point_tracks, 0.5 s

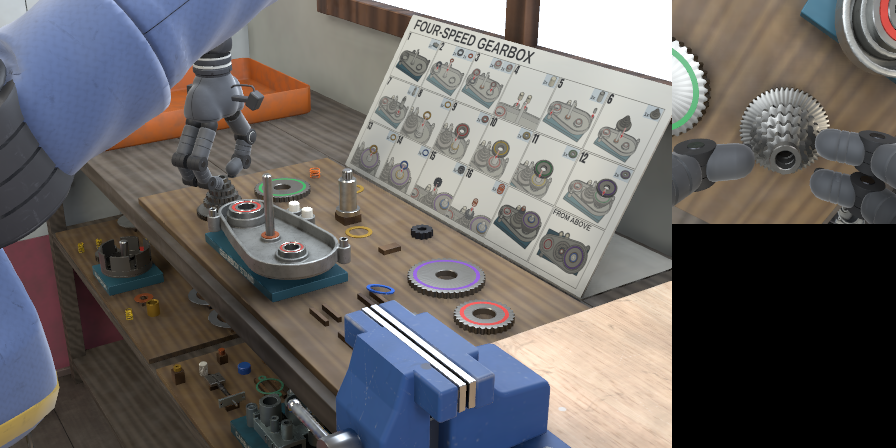R -184 -70 1493, 2 92 40, -52 35 -78, 39, tips 0 -31 159, 15 30 160, -15 29 160. Base. Camera 597, -2 -92 -40
0: (214.6, 107.4, 1.445)
1: (231.3, 173.9, 1.516)
2: (209.0, 185.4, 1.470)
3: (0.000, -0.031, 0.159)
4: (0.015, 0.030, 0.160)
5: (-0.015, 0.029, 0.160)
base: (0.000, 0.000, 0.000)

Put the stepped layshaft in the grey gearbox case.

0: (214.2, 114.5, 1.449)
1: (230.9, 180.4, 1.520)
2: (208.6, 192.3, 1.474)
3: (0.000, -0.032, 0.159)
